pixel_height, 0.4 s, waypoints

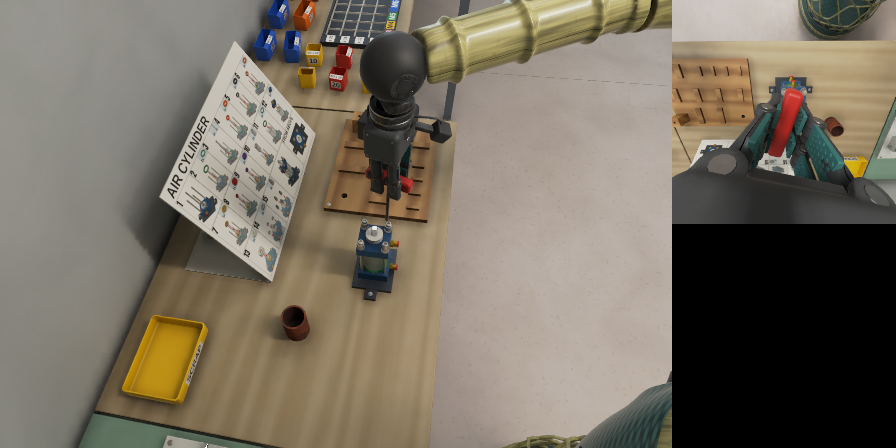R 45 658 530, 0 100 0, -47 0 -88, 16. Base. Camera 921, -5 83 56, 100 7 0

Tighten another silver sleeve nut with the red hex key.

R388181263500395500485 B501500501
